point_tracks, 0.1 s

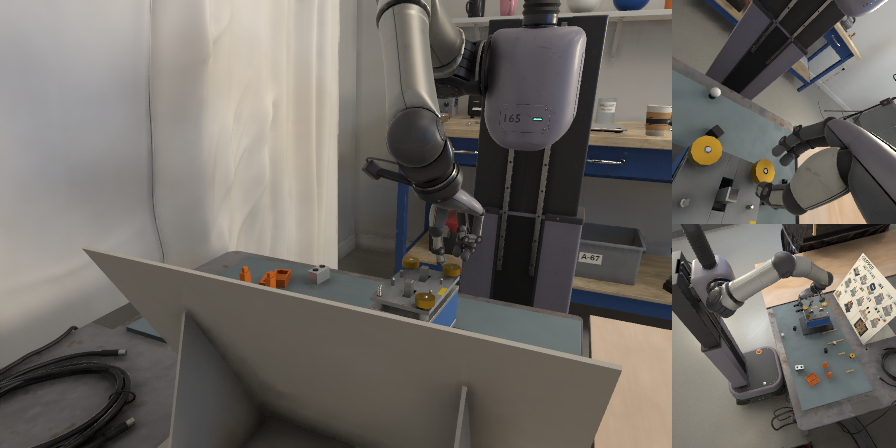R 167 44 700, -1 95 30, 82 -17 55, 29, tips 13 19 104, 20 60 105, 5 60 106, -8 34 55. Base. Camera 1146, 0 -95 -31
0: (456.8, 171.6, 0.664)
1: (438.4, 256.6, 0.686)
2: (461.4, 249.8, 0.713)
3: (0.013, 0.019, 0.104)
4: (0.020, 0.060, 0.105)
5: (0.005, 0.060, 0.106)
6: (-0.008, 0.034, 0.055)
base: (0.000, 0.000, 0.000)

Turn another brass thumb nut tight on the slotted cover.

0: (457.0, 178.7, 0.666)
1: (447.5, 265.3, 0.681)
2: (453.1, 253.7, 0.724)
4: (0.020, 0.061, 0.105)
